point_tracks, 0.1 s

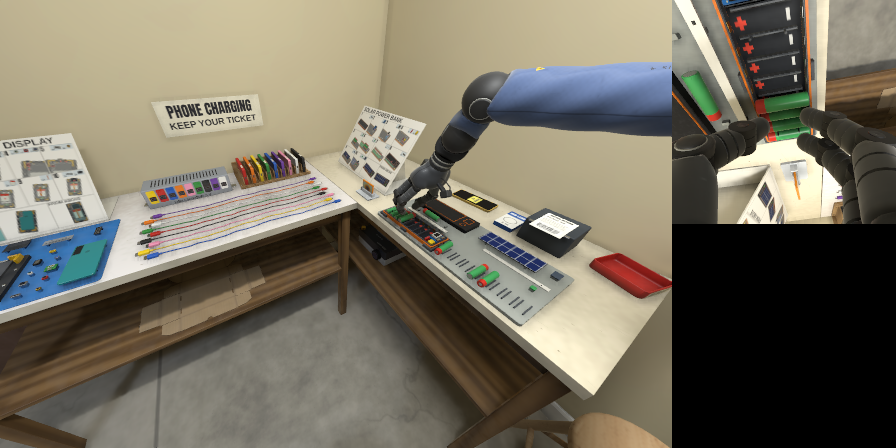R 241 -61 746, -18 55 82, -95 10 -28, 30, tips 0 -27 176, 15 26 178, -15 26 178. Camera 475, 0 -80 -60
0: (427.2, 178.6, 0.649)
1: (414.9, 203.9, 0.754)
2: (401.7, 205.1, 0.739)
3: (0.000, -0.027, 0.176)
4: (0.015, 0.026, 0.178)
5: (-0.015, 0.026, 0.178)

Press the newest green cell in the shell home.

0: (426.7, 179.5, 0.649)
1: (414.5, 204.7, 0.754)
2: (401.8, 205.6, 0.741)
3: (0.000, -0.025, 0.176)
4: (0.015, 0.024, 0.178)
5: (-0.015, 0.024, 0.177)
